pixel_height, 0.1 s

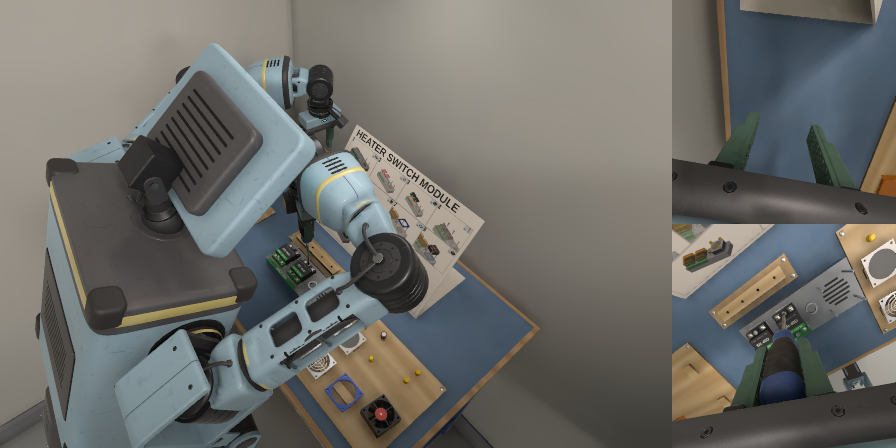R -38 771 638, 1 100 1, 31 0 -95, 29. L -16 847 1014, 1 100 0, -85 1 -52, 51. Base. Camera 973, 3 76 64, 100 -4 0

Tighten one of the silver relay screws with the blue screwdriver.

R306227198501560501471 L319145126 B500500500
